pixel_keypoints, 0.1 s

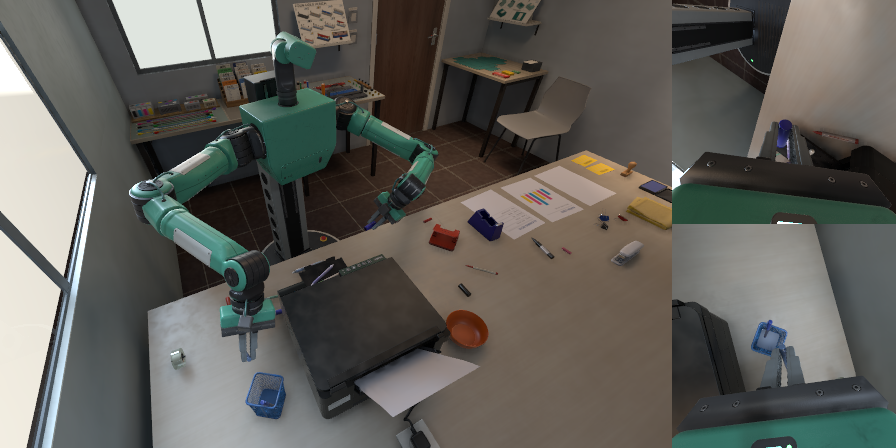R -199 295 699, -7 95 29, -92 5 -40, 9. L 141 0 1161, -54 59 59, 56 78 -27, 17. Base. Camera 927, -2 -75 -67

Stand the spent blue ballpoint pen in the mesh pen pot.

R410623501416691495408694500 L557468500538502501534495499 B500500500
